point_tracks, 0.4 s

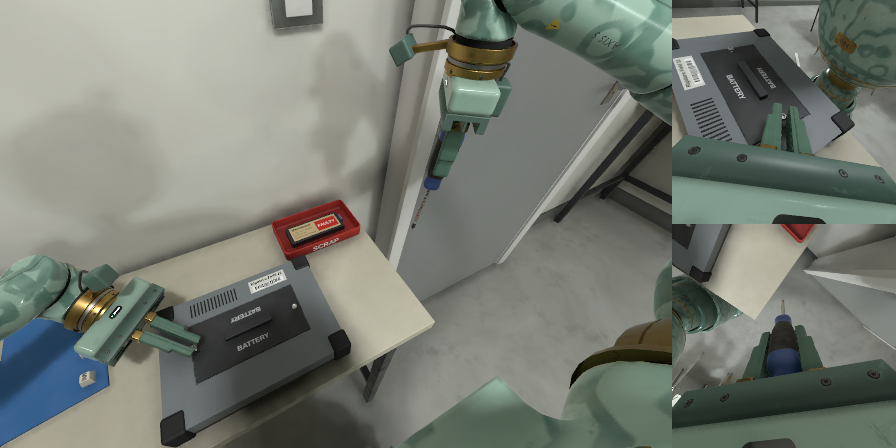R 156 -94 402, -1 68 73, 22 -72 66, 29. L -228 186 420, 86 47 20, -24 71 -66, 8. Base. Camera 503, 0 -68 -73
0: (471.0, 70.7, 0.314)
1: (441.4, 169.0, 0.385)
2: (439.9, 150.3, 0.418)
10: (107.5, 312.1, 0.396)
11: (181.8, 352.7, 0.411)
12: (192.5, 334.6, 0.429)
base: (0.000, 0.000, 0.000)

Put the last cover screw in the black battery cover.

0: (471.2, 70.6, 0.313)
1: (441.0, 163.2, 0.394)
2: (440.4, 155.4, 0.408)
10: (108.8, 313.2, 0.398)
11: (184.2, 351.2, 0.415)
12: (191.9, 338.1, 0.429)
